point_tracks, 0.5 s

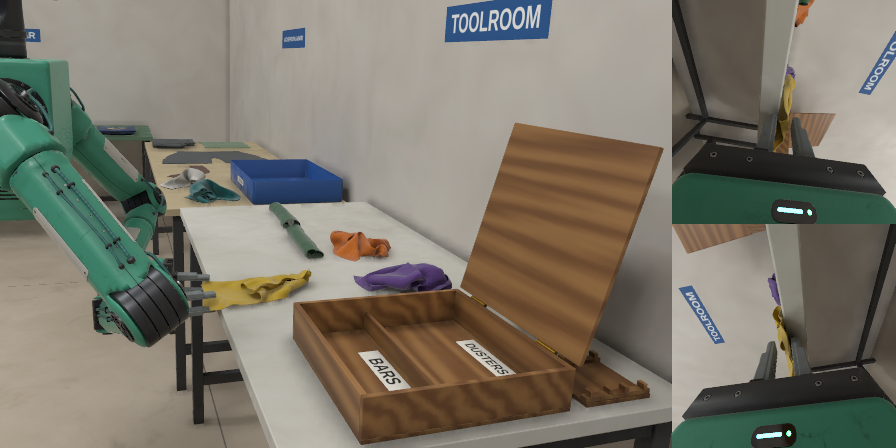R -279 172 1420, 89 -6 46, -6 97 23, 22. L -311 142 1519, 99 3 15, 7 -97 -24, 22. Base. Camera 1378, 4 -97 -24
0: (153.6, 307.1, 1.365)
1: (209.0, 291.9, 1.416)
2: (208.7, 309.7, 1.425)
10: (151.0, 282.4, 1.501)
11: (203.6, 274.9, 1.514)
12: (203.2, 291.6, 1.524)
base: (0.000, 0.000, 0.000)

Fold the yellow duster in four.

0: (154.0, 307.2, 1.365)
1: (209.3, 293.3, 1.416)
2: (209.1, 309.0, 1.424)
10: (151.3, 282.7, 1.501)
11: (203.9, 276.4, 1.515)
12: (203.5, 291.1, 1.524)
